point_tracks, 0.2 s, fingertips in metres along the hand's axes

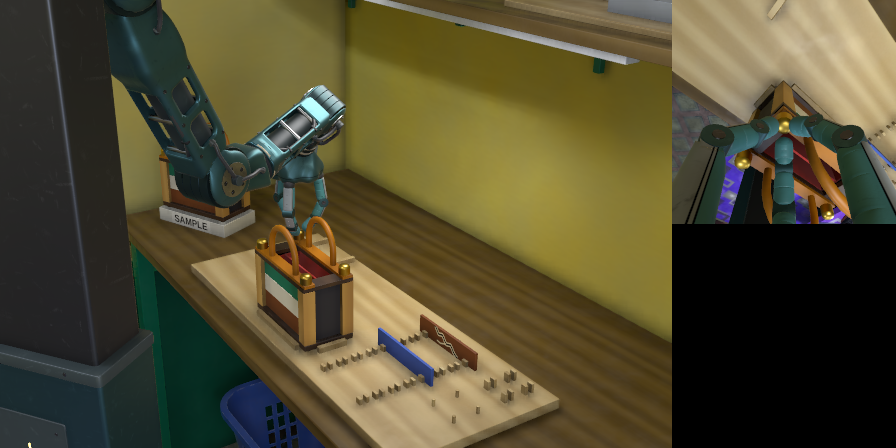R -70 1 1623, 1 92 39, 69 28 -67, 13, tips 0 -15 152, 13 7 153, -13 7 153. Base. Camera 813, -1 -92 -39
0: (295.0, 161.5, 1.576)
1: (291.1, 221.0, 1.634)
2: (302.9, 225.9, 1.612)
3 thumb: (0.000, -0.015, 0.152)
4 index: (0.013, 0.007, 0.153)
5 middle: (-0.013, 0.007, 0.153)
base: (0.000, 0.000, 0.000)

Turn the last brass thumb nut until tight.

0: (295.6, 164.2, 1.579)
1: (290.0, 224.2, 1.634)
2: (304.6, 227.7, 1.618)
3 thumb: (0.000, -0.014, 0.152)
4 index: (0.012, 0.008, 0.152)
5 middle: (-0.013, 0.008, 0.153)
